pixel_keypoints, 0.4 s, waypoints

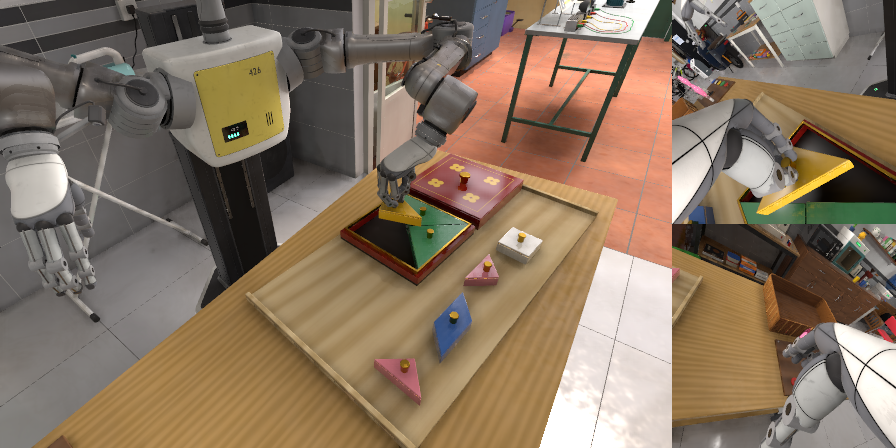R -368 43 561, 5 77 63, 36 58 -73, 104, tips 9 -10 133, 25 112 135, 6 113 135, -11 113 131. L 132 -56 848, 5 77 63, 92 -29 28, 5, tips 16 -37 134, 25 -59 136, 6 -57 135, -11 -46 62. Camera 609, -5 -78 -63

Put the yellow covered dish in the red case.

R210441499257506499247585499i500500500m500500500 L537397500540467497533468504t497494498i499503499m501503499r500500500
